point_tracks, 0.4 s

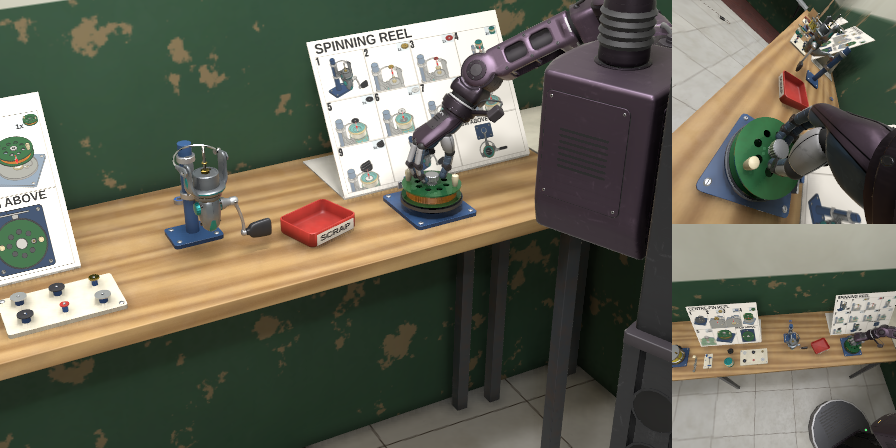R 174 -89 1816, 3 88 48, -96 17 -23, 25, tips 12 20 104, 20 57 105, 5 58 105, -9 36 47, -18 35 43. Base. Camera 1620, -2 -88 -48
0: (432.2, 112.1, 1.759)
1: (443.1, 171.9, 1.822)
2: (419.7, 175.7, 1.811)
3: (0.012, 0.020, 0.104)
4: (0.020, 0.057, 0.105)
5: (0.005, 0.058, 0.105)
6: (-0.009, 0.036, 0.047)
7: (-0.018, 0.035, 0.043)
base: (0.000, 0.000, 0.000)

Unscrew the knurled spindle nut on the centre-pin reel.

0: (433.1, 112.3, 1.758)
1: (443.9, 174.3, 1.814)
2: (418.7, 174.1, 1.817)
3: (0.013, 0.020, 0.104)
4: (0.020, 0.058, 0.105)
6: (-0.009, 0.034, 0.052)
7: (-0.019, 0.034, 0.047)
